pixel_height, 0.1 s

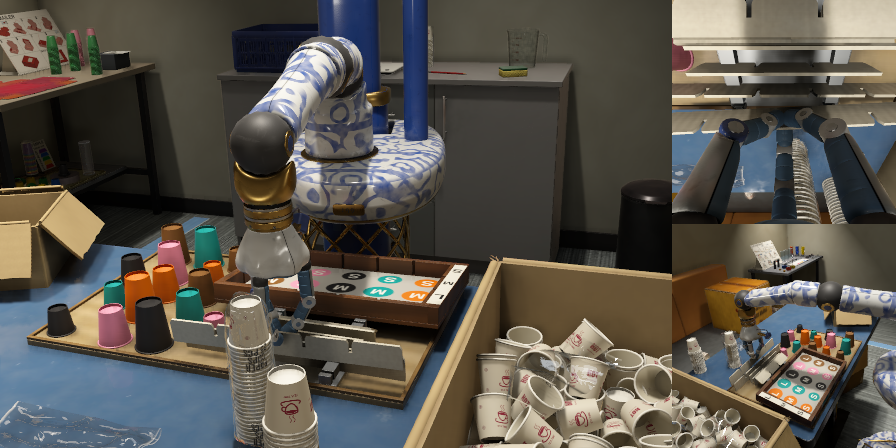R -93 468 889, 1 100 3, 63 1 -78, 1, tips 0 -7 147, 7 3 146, -9 6 147. Base. Camera 546, -1 34 94, 100 4 0

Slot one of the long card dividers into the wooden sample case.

R285303103497500501499t500508495i493497496m509494495 B500500500
